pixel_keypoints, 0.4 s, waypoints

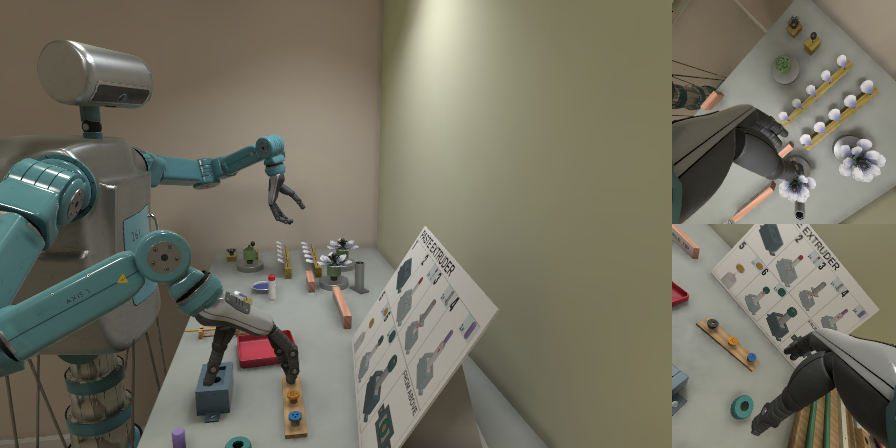R -128 224 641, -1 97 22, 99 -3 17, 96, tips 15 -12 123, 21 106 124, 4 106 125. L -129 -42 1390, 74 62 26, 66 -75 -8, 46, tips 16 -24 127, 21 -90 128, 3 -80 126. Base. Camera 1356, 1 -97 -22

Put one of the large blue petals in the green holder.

R411610500 L431444500462475501457484499t503475495i500508499m501524492 B500500500
